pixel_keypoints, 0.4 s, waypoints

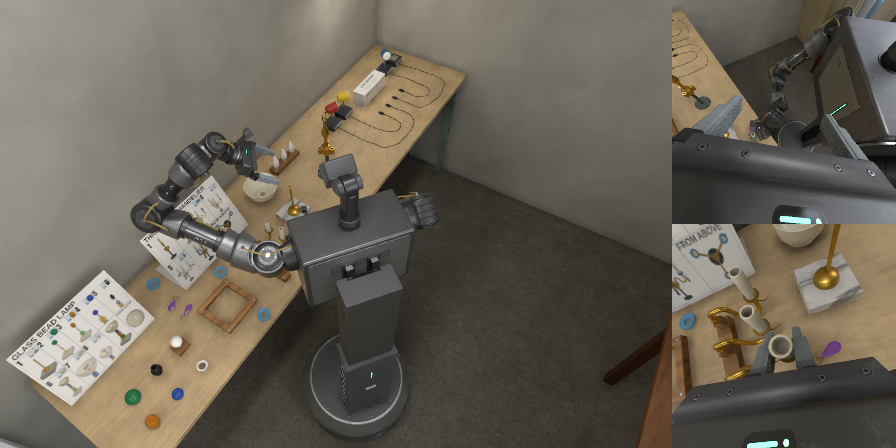R -167 24 1979, -49 4 87, 70 -57 43, 23. L -203 -184 1469, 78 20 59, 19 82 -54, 110. Base. Camera 1752, -4 -59 -80

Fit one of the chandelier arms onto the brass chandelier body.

R498461509478463503480458498 L403397500439437500434391500 B500500500
